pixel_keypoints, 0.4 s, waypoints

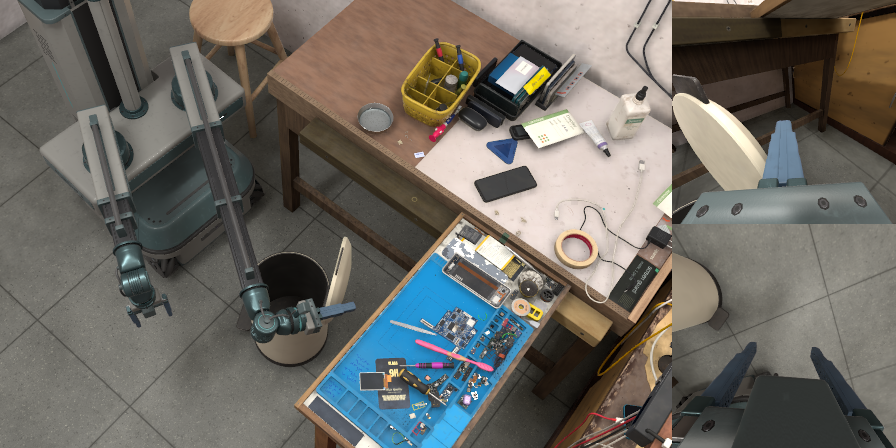R -519 267 2079, -3 49 87, -92 32 -21, 80. L 37 218 1913, 91 -17 38, 34 82 -45, 0. Camera 2309, 3 -49 -87

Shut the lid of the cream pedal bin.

R310613500 L461634500504621502501611502
